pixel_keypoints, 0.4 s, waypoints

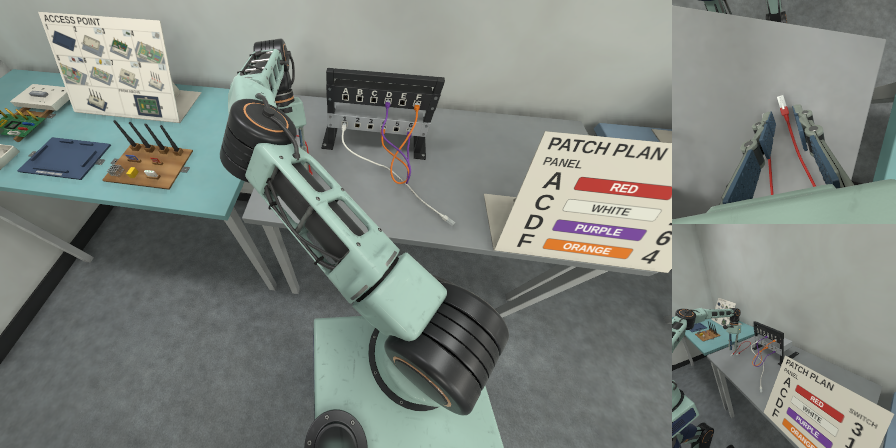R -115 -167 792, 11 77 62, -95 27 -16, 30. Base. Camera 641, 0 -53 -85

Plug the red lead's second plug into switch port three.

R452359509469415509452421509 B500500500
